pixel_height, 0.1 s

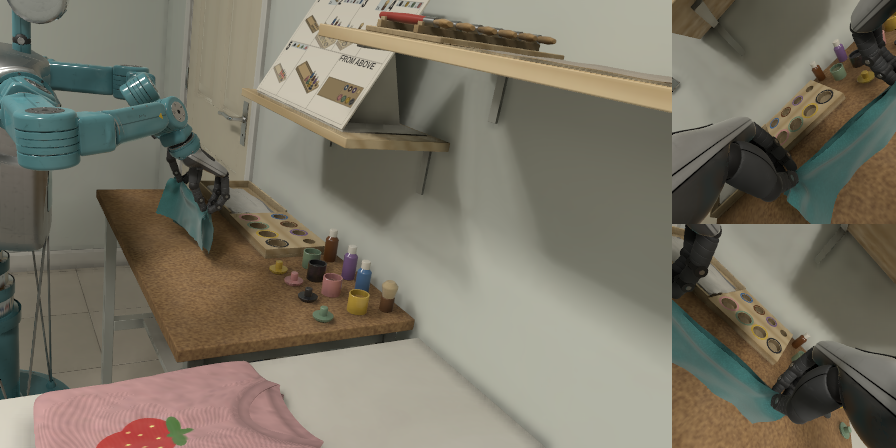R -224 429 1285, 0 100 0, 88 1 48, 0, tips 15 43 122, 21 55 125, 4 56 124. L -314 419 1448, 0 100 0, -88 0 -47, 0, tips 16 -41 123, 21 -54 125, 4 -52 124. Base. Camera 563, 5 32 95, 99 -15 0

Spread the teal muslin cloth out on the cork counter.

R205203139t502509497i499491497m500498498 L182174149t501490496i499508497m500503499
